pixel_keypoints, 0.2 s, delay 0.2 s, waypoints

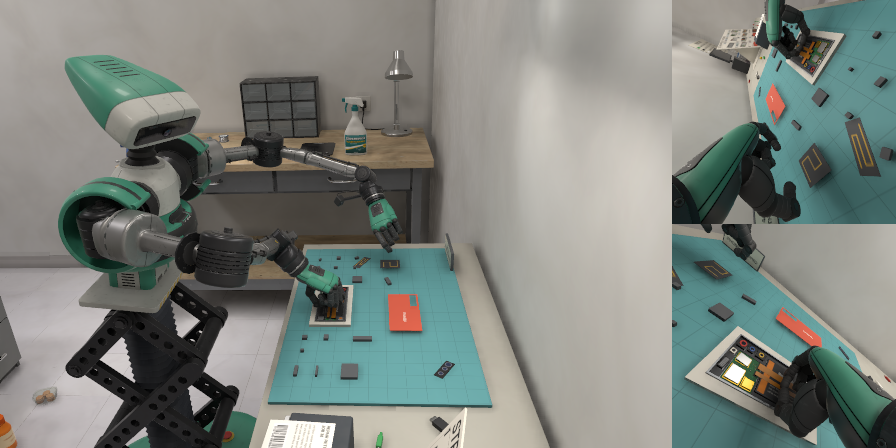R -18 215 1349, 12 91 39, 99 -6 -15, 0, tips 17 39 106, 19 52 108, 7 44 74, -10 40 66, -22 39 59. L 159 68 1527, 48 82 33, 7 -40 91, 31, tips 16 -15 108, 16 -79 109, 6 -43 74, -10 -40 66, -21 -39 59. Base. Camera 752, -4 -91 -40

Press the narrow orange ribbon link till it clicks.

R486562500t500503500i500499500m500500499r500500500l500500500 L535483500554527503554541497t499501500i500500500m500500500r500500501l500500500 B500499500
